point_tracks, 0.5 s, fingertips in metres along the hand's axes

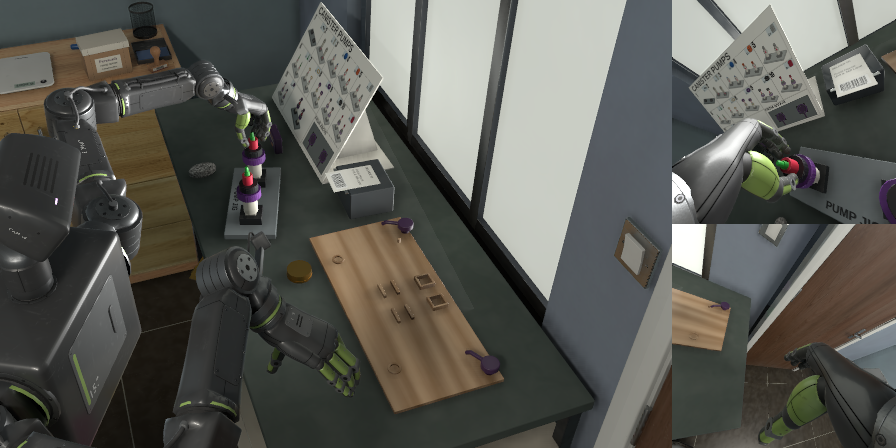R -35 216 1132, 0 76 65, 99 10 -11, 96, tips 15 -12 123, 21 106 124, 4 106 125, -13 107 122, -28 104 102. L -195 -201 1823, -1 74 67, -74 44 -50, 30, tips 15 -24 124, 21 -70 126, 4 -70 126, -13 -69 122, -28 -71 109. Base. Camera 1183, 0 -76 -65
0: (309.2, 314.7, 1.054)
1: (272.1, 365.8, 1.138)
2: (350.0, 375.1, 1.125)
3 thumb: (0.015, -0.012, 0.123)
4 index: (0.021, 0.106, 0.124)
5 middle: (0.004, 0.106, 0.125)
6 ring: (-0.013, 0.107, 0.122)
7 little: (-0.028, 0.104, 0.102)
10: (249.4, 94.3, 1.743)
11: (244.0, 141.9, 1.811)
12: (261.0, 133.7, 1.836)
13 thumb: (0.015, -0.024, 0.124)
14 index: (0.021, -0.070, 0.126)
15 middle: (0.004, -0.070, 0.126)
16 ring: (-0.013, -0.069, 0.122)
17 little: (-0.028, -0.071, 0.109)
base: (0.000, 0.000, 0.000)

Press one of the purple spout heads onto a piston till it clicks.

0: (308.7, 314.7, 1.053)
1: (271.6, 365.8, 1.138)
2: (349.6, 375.1, 1.125)
10: (269.0, 85.2, 1.699)
11: (260.3, 135.6, 1.762)
12: (282.3, 124.8, 1.796)
13 thumb: (0.015, -0.016, 0.124)
14 index: (0.021, -0.077, 0.126)
15 middle: (0.004, -0.077, 0.126)
16 ring: (-0.013, -0.077, 0.122)
17 little: (-0.028, -0.079, 0.109)
